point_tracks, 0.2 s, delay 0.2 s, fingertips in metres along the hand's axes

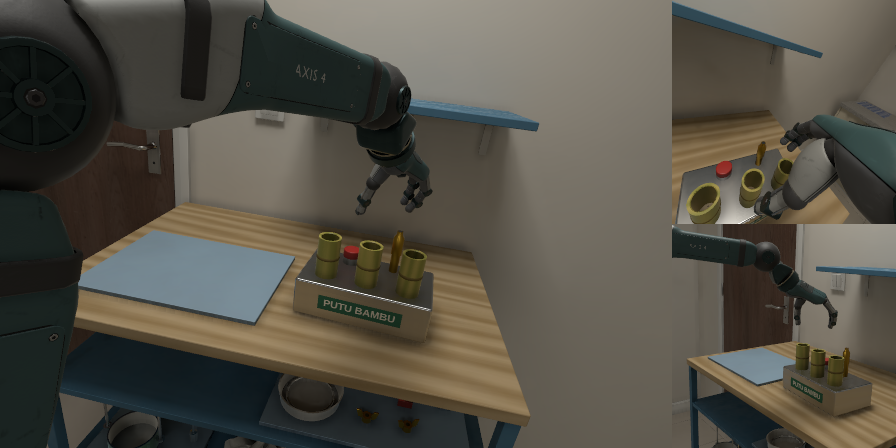R 84 -32 656, -27 68 68, 88 -11 46, 79, tips 15 0 124, 24 94 125, 7 94 126. Camera 458, 12 -92 -37
0: (414.7, 145.8, 0.574)
1: (359.9, 206.7, 0.633)
2: (408.7, 201.4, 0.679)
3 thumb: (0.015, 0.000, 0.124)
4 index: (0.024, 0.094, 0.125)
5 middle: (0.007, 0.094, 0.126)

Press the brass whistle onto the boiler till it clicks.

done
